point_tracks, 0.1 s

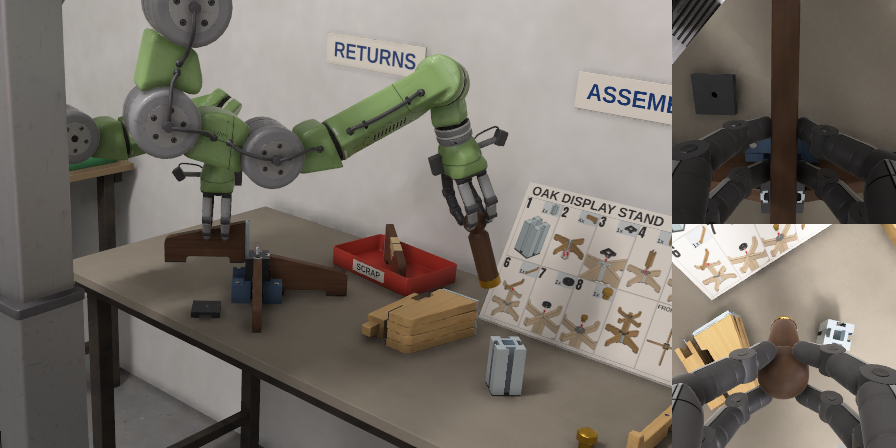R 239 -12 1558, 28 87 42, 31 33 -89, 11, tips 19 -12 145, 18 14 145, -18 16 146, -18 -17 146. L -246 16 1864, -6 94 32, -7 -33 94, 11, tips 19 13 145, 18 -14 146, -18 -13 146, -18 14 146. Base. Camera 758, 5 -95 -32
0: (458.1, 153.8, 1.507)
1: (469.3, 213.2, 1.571)
2: (477.3, 219.0, 1.544)
3: (0.019, -0.012, 0.145)
4: (0.018, 0.014, 0.145)
5: (-0.018, 0.016, 0.146)
6: (-0.018, -0.017, 0.146)
10: (217.0, 175.0, 1.825)
11: (216.2, 228.3, 1.879)
12: (215.4, 233.4, 1.849)
13: (0.019, 0.013, 0.145)
14: (0.018, -0.014, 0.146)
15: (-0.018, -0.013, 0.146)
16: (-0.018, 0.014, 0.146)
base: (0.000, 0.000, 0.000)

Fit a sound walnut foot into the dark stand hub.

0: (457.9, 153.4, 1.507)
1: (470.6, 213.8, 1.566)
2: (475.8, 217.6, 1.548)
3: (0.018, -0.002, 0.140)
4: (0.018, -0.005, 0.136)
5: (-0.018, -0.006, 0.136)
6: (-0.018, 0.007, 0.135)
10: (217.2, 179.1, 1.828)
11: (216.2, 233.1, 1.876)
12: (215.6, 236.4, 1.857)
13: (0.018, -0.011, 0.132)
14: (0.018, 0.021, 0.124)
15: (-0.018, 0.022, 0.125)
16: (-0.018, -0.020, 0.126)
